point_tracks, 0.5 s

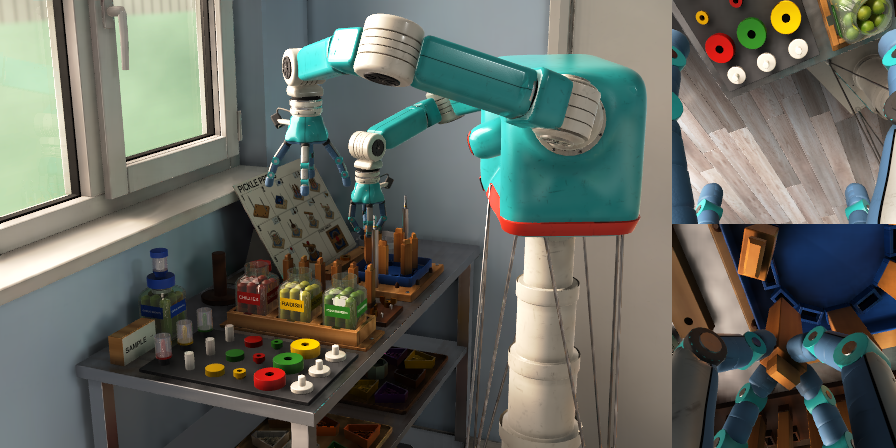R 79 18 2165, 2 96 27, 10 27 -96, 18, tips 0 -15 122, 12 0 121, 0 16 122, -12 0 121. L -53 -81 1650, 2 96 27, 5 -27 96, 126, tips 0 73 123, 73 0 123, 0 -73 123, -73 0 123. Base. Camera 732, -1 -96 -27
0: (366.5, 182.9, 2.132)
1: (365.8, 228.0, 2.183)
2: (367.8, 232.3, 2.146)
3: (0.000, -0.015, 0.122)
4: (0.012, 0.000, 0.121)
5: (0.000, 0.016, 0.122)
6: (-0.012, 0.000, 0.121)
10: (305.4, 116.8, 1.618)
11: (309.9, 171.9, 1.720)
12: (303.9, 189.1, 1.580)
13: (0.000, 0.073, 0.123)
14: (0.073, 0.000, 0.123)
15: (0.000, -0.073, 0.123)
16: (-0.073, 0.000, 0.123)
base: (0.000, 0.000, 0.000)

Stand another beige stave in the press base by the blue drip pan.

0: (366.7, 188.6, 2.133)
1: (366.4, 234.2, 2.178)
2: (367.6, 236.9, 2.156)
3: (0.000, 0.003, 0.111)
4: (-0.011, 0.000, 0.104)
5: (0.000, -0.011, 0.104)
6: (0.012, 0.000, 0.105)
10: (305.4, 116.9, 1.618)
11: (309.8, 172.0, 1.720)
12: (303.8, 189.2, 1.580)
base: (0.000, 0.000, -0.001)
